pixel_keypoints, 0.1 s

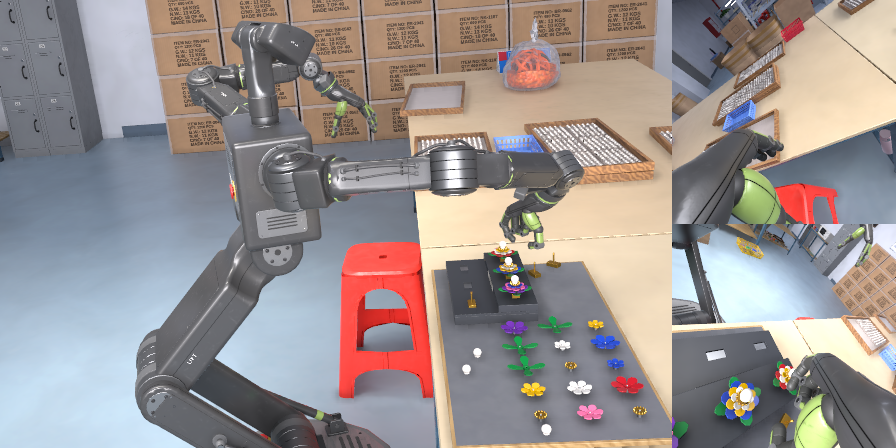R 412 50 1777, 9 94 34, -53 -25 81, 26, tips 16 18 107, 16 74 107, 6 44 73, -10 40 65, -21 39 59. L 51 -264 2284, 9 93 35, -97 16 -17, 96, tips 15 12 123, 21 -106 124, 4 -106 125, -13 -107 122, -28 -104 102. Base. Camera 815, -9 -93 -35

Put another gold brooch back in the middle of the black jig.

R691453510699534508685523513t501500500i499501501m500500501r500500501l500500500 L513298500 B500500500
